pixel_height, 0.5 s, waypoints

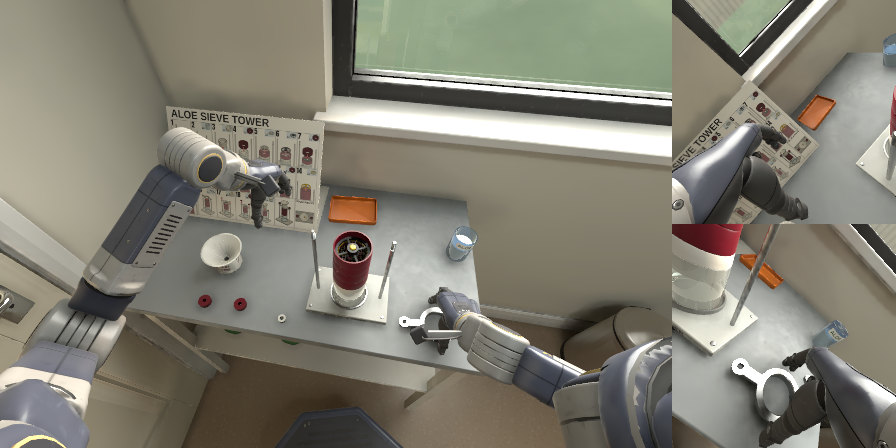R 229 662 238, 0 100 0, 8 0 100, 96, tips 15 -9 124, 24 102 125, 6 102 125, -10 40 66, -21 39 59. L -137 476 427, 0 100 0, -42 0 -91, 88, tips 15 5 124, 24 -98 125, 7 -98 125, -10 -40 66, -21 -39 59. Base. Head -5 52. Camera 683, 0 78 62, 100 0 0

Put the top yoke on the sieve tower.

R437323019500500500491t500509500i500494500m500492500r500500499l500500500 L271204207500500500499t500500500i500500500m500500500r500500500l501500500 B500500500
